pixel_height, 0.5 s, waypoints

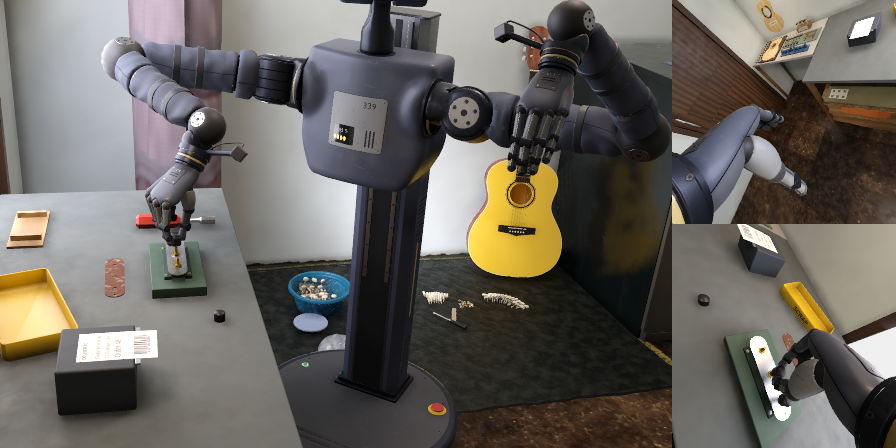R -270 662 1412, 0 100 0, -59 0 -81, 7, tips 16 30 124, 16 60 126, 6 45 63, -11 43 56, -22 42 51. L 325 394 1217, 0 100 0, 45 0 89, 96, tips 15 12 123, 21 -106 124, 4 -106 125, -13 -107 122, -28 -104 102. Camera 740, 2 40 92, 100 -6 0

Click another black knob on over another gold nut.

R175241066500500500493t500513497i502488496m500500500r500500500l500500500 L525154346
